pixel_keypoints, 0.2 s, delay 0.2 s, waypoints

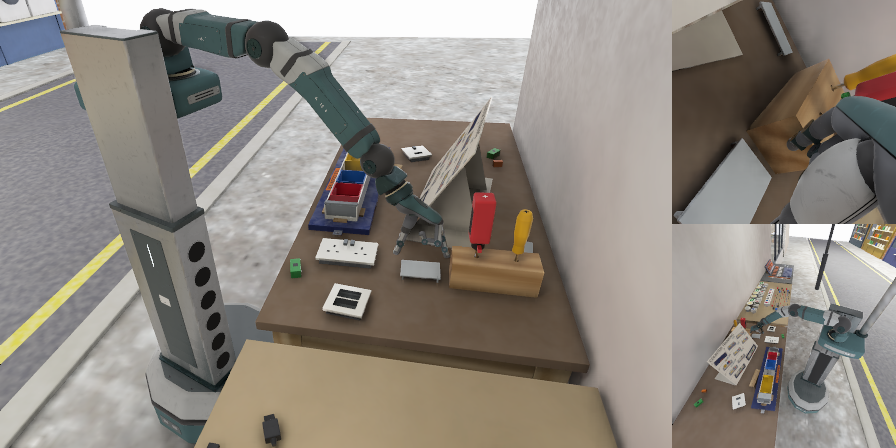R 200 64 1044, -3 97 26, 99 7 -15, 70, tips 15 -11 123, 15 103 125, 6 44 74. Base. Camera 688, -3 -84 -54

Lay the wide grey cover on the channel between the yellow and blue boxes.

R587486520562556520604562519t501500500i500501500m500500500 B500500500
